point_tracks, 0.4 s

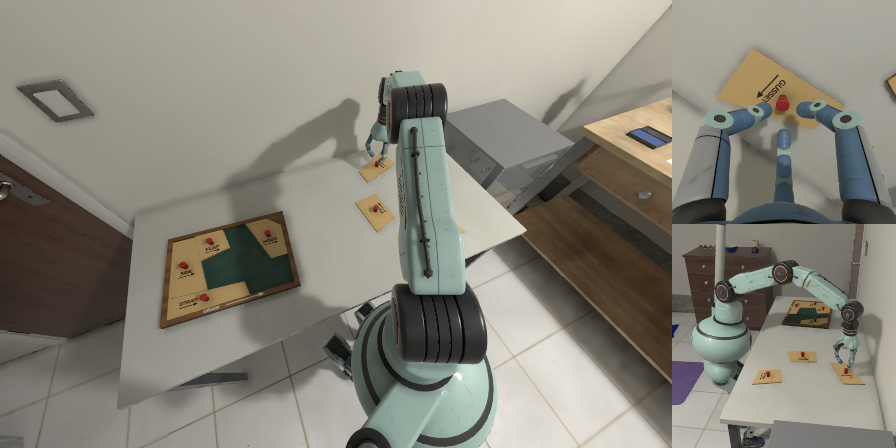R 176 -283 921, 0 55 83, -74 56 -37, 33, tips 0 -24 146, 22 13 147, -21 12 146. Base. Camera 680, 0 -55 -83
0: (383.0, 127.5, 0.821)
1: (382.1, 151.2, 0.931)
2: (373.4, 157.0, 0.911)
3: (0.000, -0.024, 0.146)
4: (0.022, 0.013, 0.147)
5: (-0.021, 0.012, 0.146)
base: (0.000, 0.000, 0.000)

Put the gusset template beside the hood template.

0: (383.3, 128.9, 0.827)
1: (382.3, 152.0, 0.937)
2: (373.6, 157.8, 0.918)
4: (0.022, 0.012, 0.147)
